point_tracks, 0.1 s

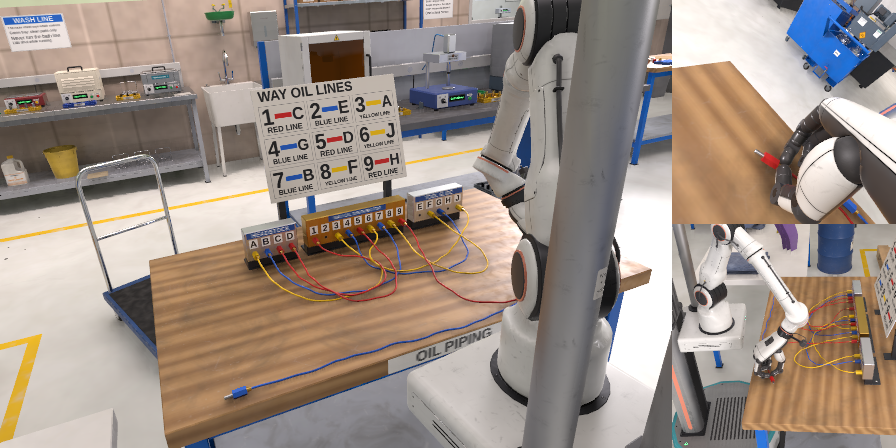R 493 121 1090, 10 89 44, 68 26 -68, 0, tips 24 55 154, 27 76 155, 9 62 99, -14 57 89, -30 57 80. Base. Camera 590, -6 -91 -41
0: (552.6, 229.0, 1.038)
1: (543.0, 273.5, 1.097)
2: (551.5, 276.3, 1.083)
3: (0.024, 0.055, 0.154)
4: (0.027, 0.076, 0.155)
5: (0.009, 0.062, 0.099)
6: (-0.014, 0.057, 0.089)
7: (-0.030, 0.057, 0.080)
base: (0.000, 0.000, 0.000)

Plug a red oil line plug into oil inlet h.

0: (553.8, 221.9, 1.031)
1: (544.1, 267.0, 1.091)
2: (552.7, 269.8, 1.077)
3: (0.024, 0.057, 0.153)
4: (0.027, 0.074, 0.154)
5: (0.009, 0.062, 0.096)
6: (-0.014, 0.058, 0.085)
7: (-0.029, 0.058, 0.077)
